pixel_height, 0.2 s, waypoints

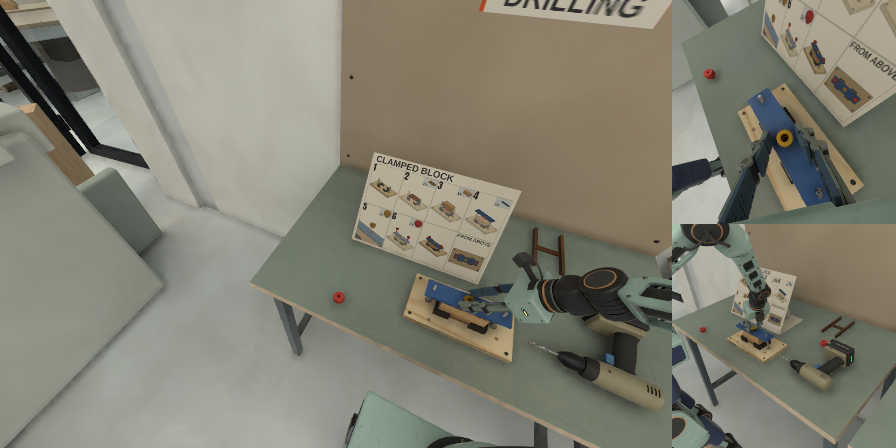R 350 662 330, -39 84 39, 70 0 71, 43. Base. Head 26 49. Camera 772, 0 75 66, 100 0 0

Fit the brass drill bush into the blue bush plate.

R474296118500500500501 B500500500
